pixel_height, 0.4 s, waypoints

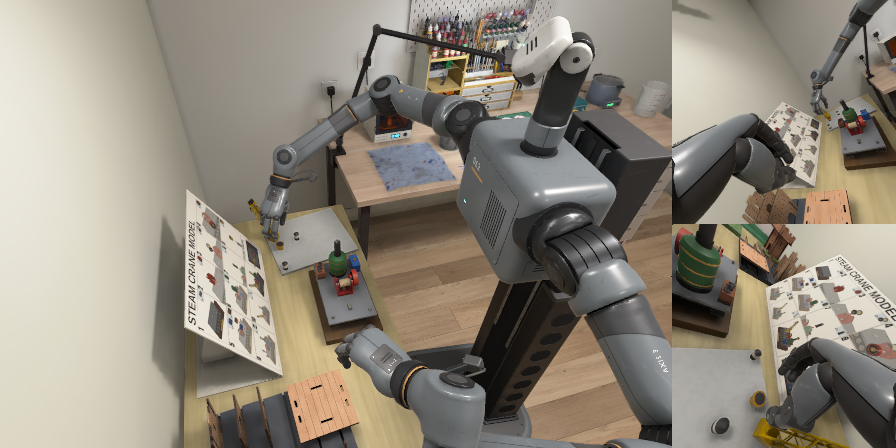R -192 851 911, -9 99 4, -34 1 -94, 47, tips 17 15 124, 26 78 125, 6 79 125, -13 40 67. L 39 651 366, -25 91 33, 63 41 -66, 4, tips 17 -36 124, 24 -57 124, 6 -56 125, -13 -57 121. Base. Camera 948, -1 68 74, 100 1 0

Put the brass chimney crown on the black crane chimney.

R278236060500501500500t500502500i500498500m500499500r500500499 L363356296500500500501t500500499i500500500m500499500r499499500 B500500500
